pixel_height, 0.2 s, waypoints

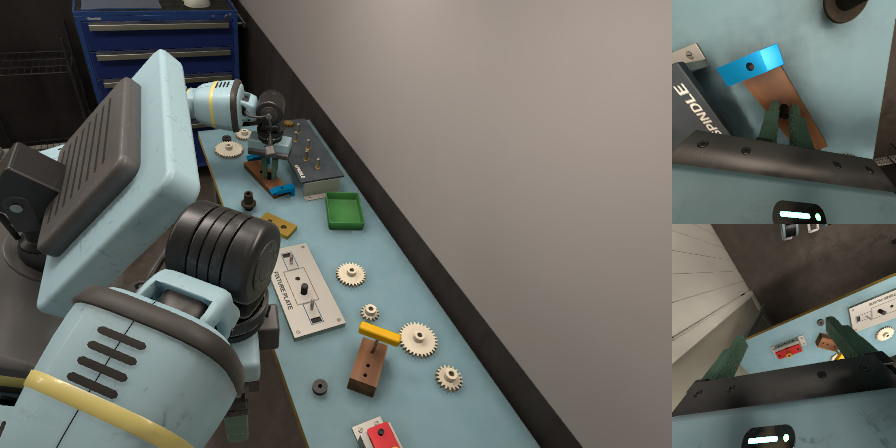R -60 468 242, 0 100 0, -19 0 98, 110. L -106 742 1002, 0 100 0, -99 0 12, 15. Base. Camera 777, 8 67 74, 99 -11 0

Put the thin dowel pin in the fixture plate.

L269173035500500500485 B500500500
